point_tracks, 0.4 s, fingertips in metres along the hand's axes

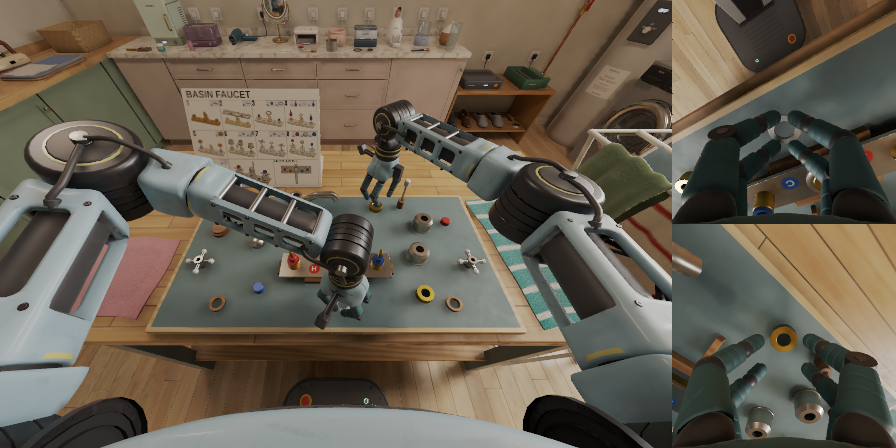R 124 -86 654, 0 62 78, 73 -53 43, 39, tips 18 -28 131, 19 27 131, -19 28 131, -19 -28 131. L 16 168 484, 0 63 78, -88 -37 30, 6, tips 19 11 129, 19 -11 129, -19 -11 129, -19 12 129. Base. Head 0 51. Camera 538, 0 -63 -78
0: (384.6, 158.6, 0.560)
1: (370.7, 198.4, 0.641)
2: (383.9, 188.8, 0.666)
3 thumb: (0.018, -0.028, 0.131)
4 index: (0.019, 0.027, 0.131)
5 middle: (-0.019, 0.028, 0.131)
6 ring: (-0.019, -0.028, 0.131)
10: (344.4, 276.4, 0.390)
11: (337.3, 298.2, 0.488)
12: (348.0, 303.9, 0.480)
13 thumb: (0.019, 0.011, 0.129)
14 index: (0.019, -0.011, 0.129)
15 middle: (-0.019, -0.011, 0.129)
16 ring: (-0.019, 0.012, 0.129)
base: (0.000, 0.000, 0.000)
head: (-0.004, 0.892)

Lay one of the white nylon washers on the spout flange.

0: (384.5, 158.6, 0.560)
1: (370.7, 198.4, 0.641)
2: (383.8, 188.8, 0.666)
3 thumb: (0.018, -0.027, 0.131)
5 middle: (-0.019, 0.027, 0.131)
10: (344.2, 265.7, 0.378)
11: (338.1, 291.0, 0.474)
12: (346.6, 295.3, 0.468)
13 thumb: (0.018, 0.004, 0.126)
14 index: (0.019, 0.002, 0.123)
15 middle: (-0.019, 0.002, 0.123)
16 ring: (-0.019, -0.002, 0.123)
